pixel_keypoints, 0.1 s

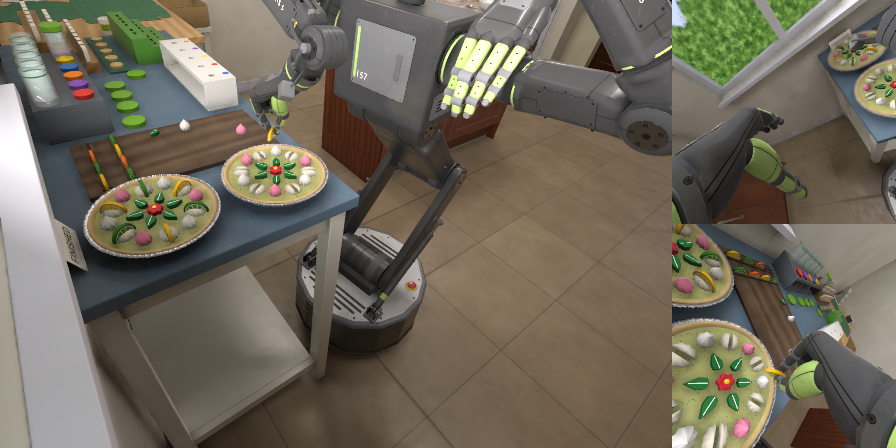R -136 -205 767, -7 57 82, -92 -35 17, 0, tips 15 37 124, 17 53 125, 7 45 63, -10 43 56, -22 42 51. L 194 -188 515, -8 73 68, 69 -45 57, 96, tips 15 12 123, 21 -106 124, 4 -106 125, -13 -107 122, -28 -104 102. Base. Camera 1339, 8 -73 -68

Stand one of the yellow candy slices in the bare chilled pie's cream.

R446289512456366509445360512t502510497i502490496m500500500r500500501l500500500 L667157500 B500500500
